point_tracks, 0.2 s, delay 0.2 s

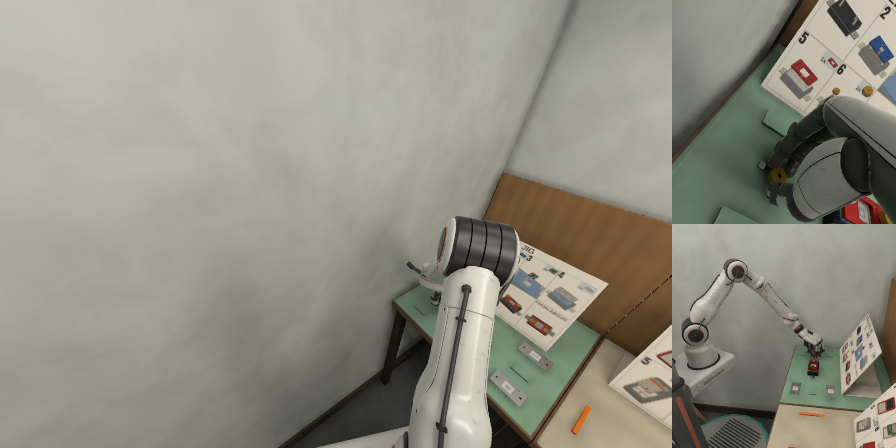R 431 329 975, 2 82 57, 87 -30 40, 15, tips 21 48 176, 34 84 178, 9 84 178, -14 57 88, -30 57 79. Base. Camera 840, 0 -83 -56
0: (445.7, 282.7, 0.906)
1: (435.7, 303.9, 0.968)
2: (441.5, 300.3, 0.981)
3: (0.021, 0.048, 0.176)
4: (0.034, 0.084, 0.178)
5: (0.009, 0.084, 0.178)
6: (-0.014, 0.057, 0.088)
7: (-0.030, 0.057, 0.079)
base: (0.000, 0.000, 0.000)

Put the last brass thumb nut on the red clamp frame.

0: (446.2, 281.4, 0.902)
1: (437.4, 302.1, 0.967)
2: (440.8, 300.0, 0.975)
3: (0.023, 0.062, 0.173)
4: (0.033, 0.076, 0.176)
5: (0.009, 0.079, 0.175)
6: (-0.015, 0.059, 0.082)
7: (-0.030, 0.059, 0.074)
